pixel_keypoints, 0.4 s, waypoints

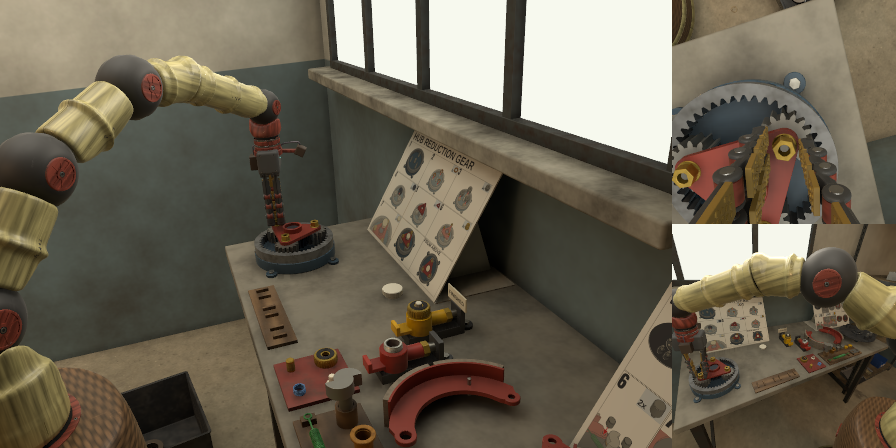R -153 -23 1441, 7 92 39, -5 -38 92, 27. Camera 1432, -8 -92 -39

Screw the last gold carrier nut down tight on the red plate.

R434421500441489507438484494
